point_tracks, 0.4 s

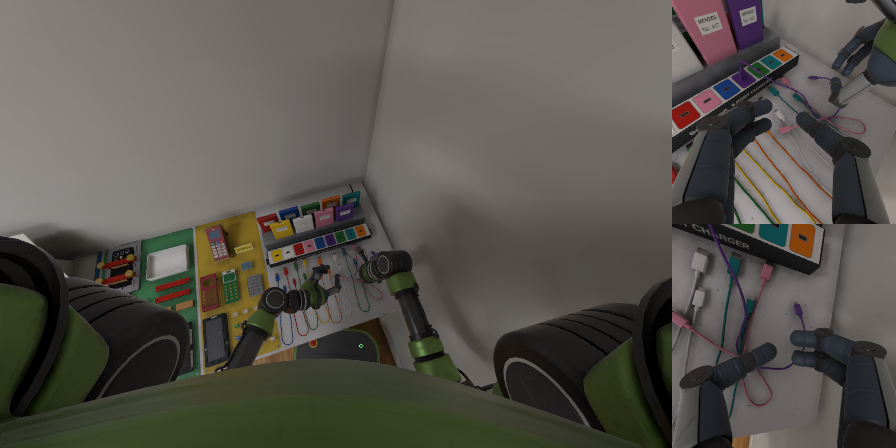R 127 146 909, 10 -2 99, 79 -60 -10, 13, tips 0 -16 129, 12 14 131, -12 14 130. L -18 172 850, 44 -37 82, 85 47 -25, 26, tips 0 22 146, 12 -21 147, -12 -21 147. Base. Head 3 62. Camera 953, 0 -47 -88
0: (370.8, 269.5, 0.789)
1: (365.9, 265.2, 0.910)
2: (373.1, 259.9, 0.907)
3: (0.000, -0.016, 0.129)
4: (0.012, 0.014, 0.131)
5: (-0.012, 0.014, 0.130)
10: (311.8, 294.0, 0.752)
11: (335.5, 276.5, 0.845)
12: (324.3, 269.5, 0.856)
13: (0.000, 0.022, 0.146)
14: (0.012, -0.021, 0.147)
15: (-0.012, -0.021, 0.147)
base: (0.000, 0.000, 0.000)
head: (0.049, 1.080)

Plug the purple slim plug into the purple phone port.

0: (373.8, 272.1, 0.796)
1: (367.5, 264.5, 0.917)
2: (372.5, 257.3, 0.912)
3: (0.000, -0.016, 0.130)
4: (0.012, 0.015, 0.131)
10: (311.8, 293.9, 0.752)
11: (335.5, 276.5, 0.845)
12: (324.3, 269.5, 0.856)
14: (0.012, -0.021, 0.146)
head: (0.048, 1.079)
